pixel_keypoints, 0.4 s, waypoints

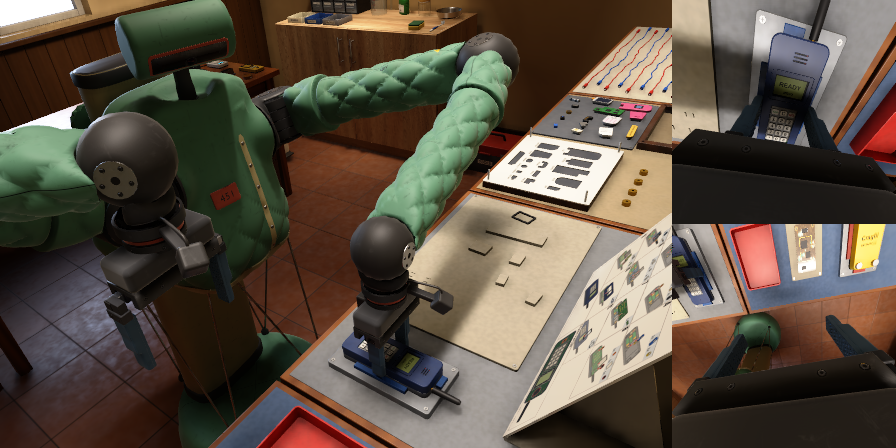R -171 113 594, 10 83 55, -57 50 -65, 110. L 87 206 819, 11 83 54, -61 49 -63, 57. Camera 659, -11 -83 -54

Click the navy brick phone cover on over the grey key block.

R321519499 L550607499538721494569665505
